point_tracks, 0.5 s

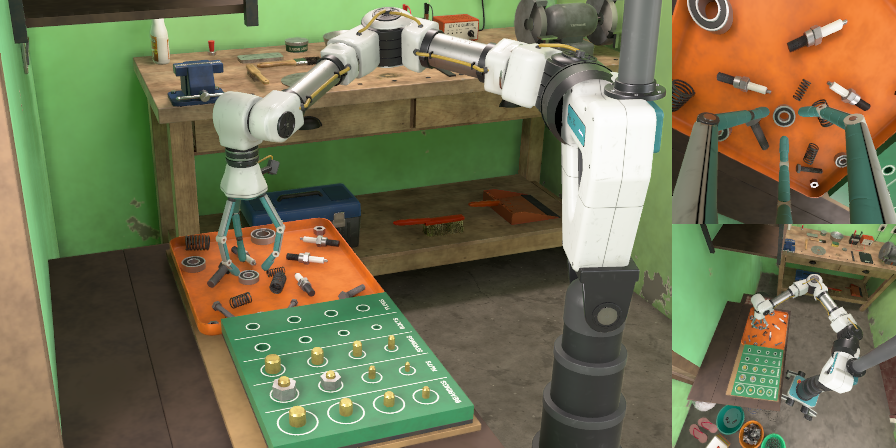R -166 74 1707, 1 91 41, 39 38 -84, 51, tips 0 -32 199, 27 16 199, -28 16 199. Base. Camera 825, -1 -91 -41
0: (243.8, 203.9, 1.658)
1: (241.2, 254.8, 1.737)
2: (252.8, 270.4, 1.677)
3: (0.000, -0.032, 0.199)
4: (0.027, 0.016, 0.199)
5: (-0.028, 0.016, 0.199)
base: (0.000, 0.000, 0.000)

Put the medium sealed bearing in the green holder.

0: (244.3, 215.8, 1.668)
1: (241.6, 265.8, 1.747)
2: (253.2, 281.9, 1.687)
3: (0.000, -0.033, 0.199)
4: (0.028, 0.016, 0.199)
